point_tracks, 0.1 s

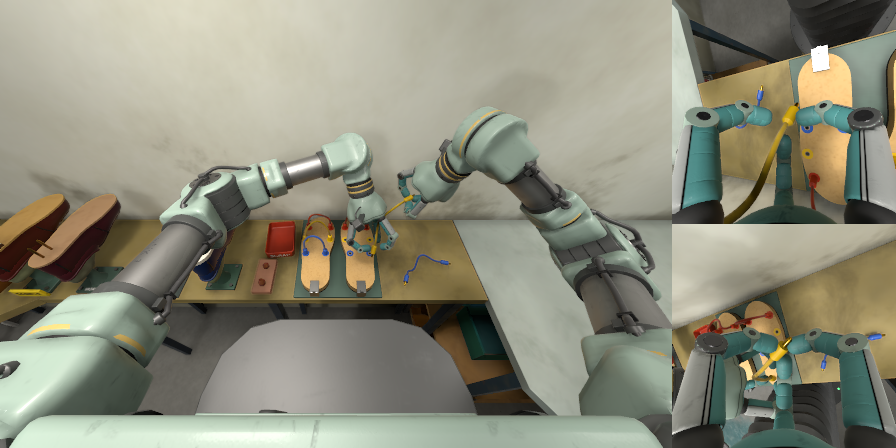R 182 -58 560, -20 29 94, 60 79 -12, 13, tips 0 -16 132, 11 6 132, -13 8 131. L 104 60 573, 30 87 40, -93 36 -8, 29, tips 0 22 132, 20 -11 132, -20 -12 132. Base. Head 0 49. Camera 581, 0 -66 -75
0: (437.9, 176.5, 0.448)
1: (403.6, 194.5, 0.562)
2: (412.0, 204.8, 0.558)
3: (0.000, -0.016, 0.132)
4: (0.011, 0.006, 0.132)
5: (-0.013, 0.008, 0.131)
10: (364.2, 204.1, 0.525)
11: (366.9, 249.8, 0.571)
12: (384.4, 242.8, 0.575)
13: (0.000, 0.022, 0.132)
14: (0.020, -0.011, 0.132)
15: (-0.020, -0.012, 0.132)
base: (0.000, 0.000, 0.000)
head: (0.001, 0.849)

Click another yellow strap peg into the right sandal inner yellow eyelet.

0: (437.9, 176.5, 0.448)
1: (405.2, 196.5, 0.561)
2: (410.3, 202.8, 0.559)
3: (0.000, -0.011, 0.129)
4: (0.011, 0.003, 0.130)
5: (-0.011, 0.005, 0.130)
10: (364.3, 204.5, 0.525)
11: (367.1, 250.1, 0.571)
12: (384.4, 243.2, 0.575)
13: (0.000, 0.020, 0.132)
14: (0.018, -0.010, 0.132)
15: (-0.018, -0.011, 0.132)
